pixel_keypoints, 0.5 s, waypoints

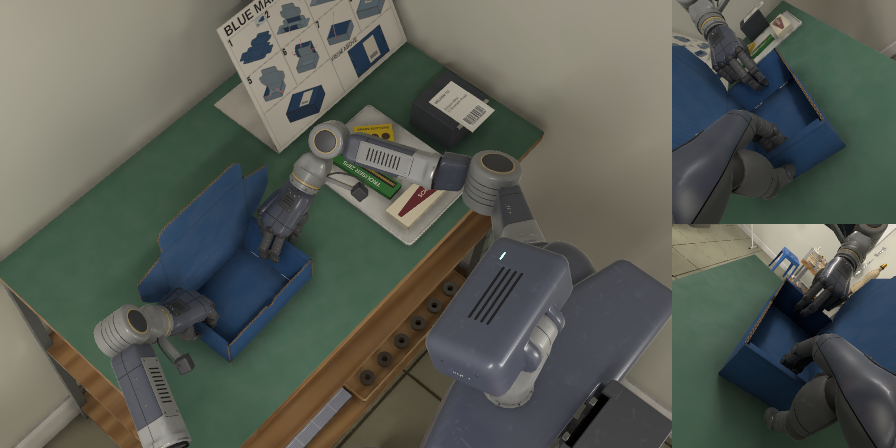R -102 44 1804, -16 61 78, -62 55 -56, 40, tips 15 19 124, 24 74 125, 6 75 125, -10 40 60, -22 39 59. L -248 195 1705, 2 46 89, -63 69 -35, 4, tips 15 -44 123, 23 -62 125, 6 -62 124, -10 -43 56, -22 -42 51. Base. Camera 1604, 2 -52 -85

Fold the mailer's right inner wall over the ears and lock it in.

R451477504455525501438548505t500506500i500494500m500498500r499501506l500500500 L353622503360666503367655502t504475487i498512496m500510496r500500500l500500500 B500500500
